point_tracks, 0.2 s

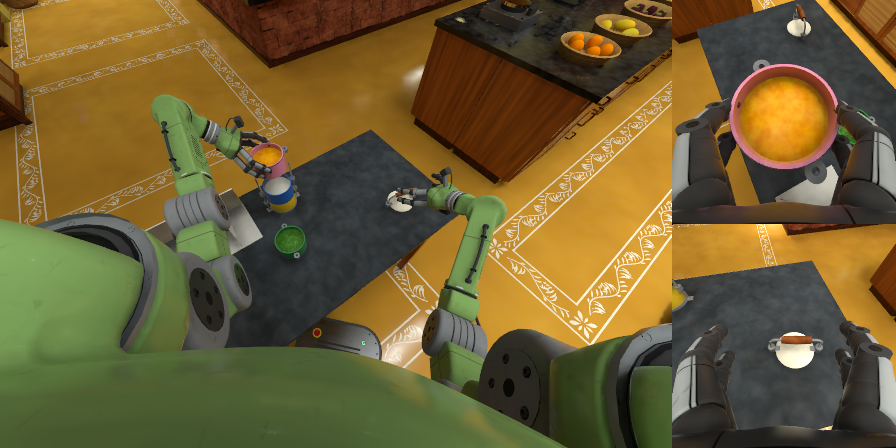R 279 -123 761, -34 -37 86, 91 -37 20, 126, tips 18 -71 147, 18 71 147, -18 71 147, -18 -71 147. L -235 -214 739, 70 26 67, 14 87 -48, 101, tips 18 60 148, 18 -57 147, -18 -55 148, -18 56 148. Base. Camera 1599, 0 -48 -88
0: (443.9, 196.4, 0.658)
1: (398.8, 194.1, 0.747)
2: (434.6, 179.7, 0.776)
3: (0.018, -0.071, 0.147)
4: (0.018, 0.071, 0.147)
5: (-0.018, 0.071, 0.147)
6: (-0.018, -0.071, 0.147)
10: (226.6, 139.8, 0.659)
11: (263.5, 172.1, 0.710)
12: (264.0, 145.3, 0.768)
13: (0.018, 0.060, 0.148)
14: (0.018, -0.057, 0.147)
15: (-0.018, -0.055, 0.148)
16: (-0.018, 0.056, 0.148)
base: (0.000, 0.000, 0.000)

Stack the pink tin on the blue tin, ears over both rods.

0: (444.0, 196.5, 0.658)
1: (398.8, 194.2, 0.746)
2: (434.6, 179.8, 0.776)
5: (-0.018, 0.072, 0.147)
10: (230.0, 145.9, 0.678)
11: (265.6, 175.3, 0.733)
12: (265.9, 152.2, 0.784)
13: (0.018, 0.022, 0.146)
14: (0.018, 0.002, 0.136)
15: (-0.018, 0.001, 0.136)
16: (-0.018, -0.002, 0.136)
